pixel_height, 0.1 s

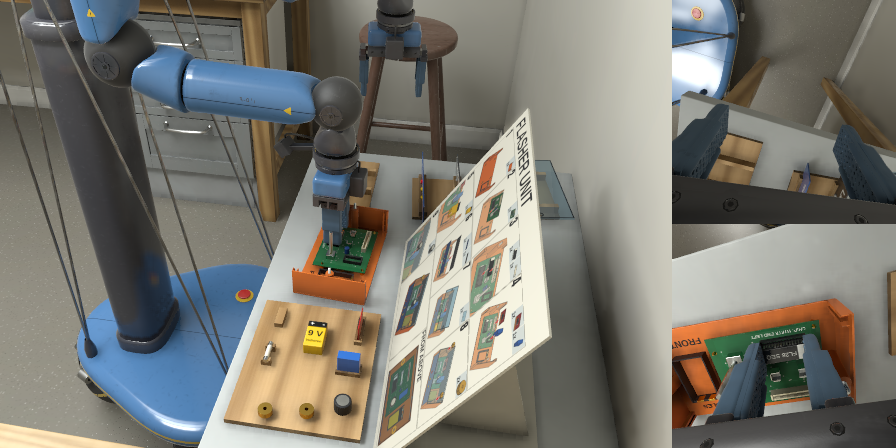R 0 660 826, 0 100 0, 25 0 97, 35. L 106 576 1154, 0 100 0, 100 0 -5, 94. Base. Camera 695, 0 62 79, 100 0 0

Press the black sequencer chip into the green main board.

R335230030500500500465 L390087119 B500500500
